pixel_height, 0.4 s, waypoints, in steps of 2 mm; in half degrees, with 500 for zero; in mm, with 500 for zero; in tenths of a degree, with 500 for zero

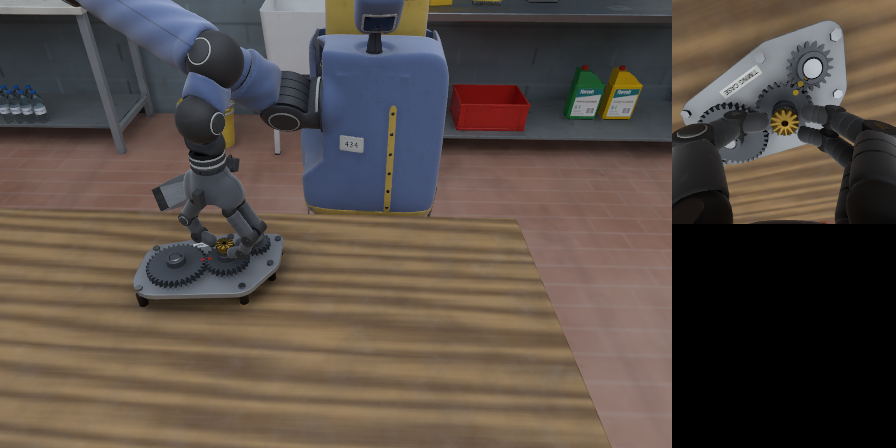R -213 609 719, 1 100 -1, 93 -1 -38, 35, tips 0 -29 159, 15 28 160, -15 28 160. Base. Camera 1546, 0 61 79, 100 0 0

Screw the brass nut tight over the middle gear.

R224247469500411501500t500500500i500500500m500500500 B500500500
